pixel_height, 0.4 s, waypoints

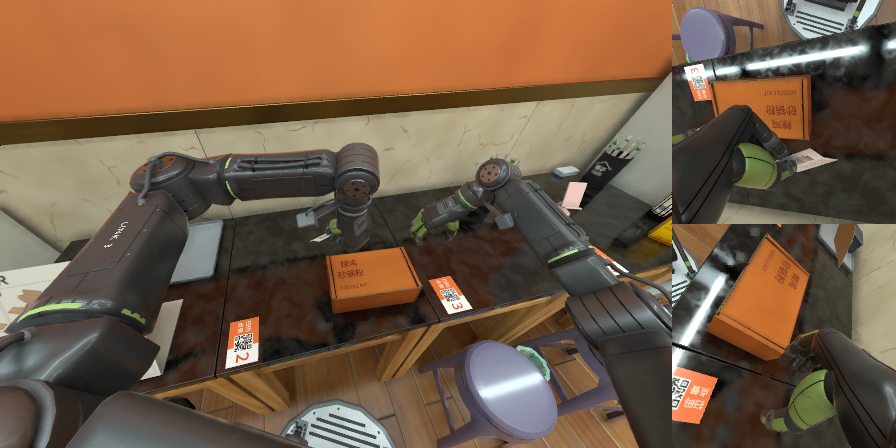R 274 471 422, 17 98 11, -99 17 2, 62, tips 15 8 125, 21 86 125, 4 85 125, -12 86 122, -27 88 109. L -10 386 360, -45 66 60, -54 -74 41, 0, tips 15 -40 125, 17 -49 125, 6 -45 63, -10 -43 56, -22 -42 51. Base. Camera 615, 0 70 72, 100 0 0

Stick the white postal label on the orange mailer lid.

R433238144500500500501t500500500i500500500m500500500r500500500l500500500 L379250207515537505500t506477491i504520491m500500500r500500500l501501501 B500500500
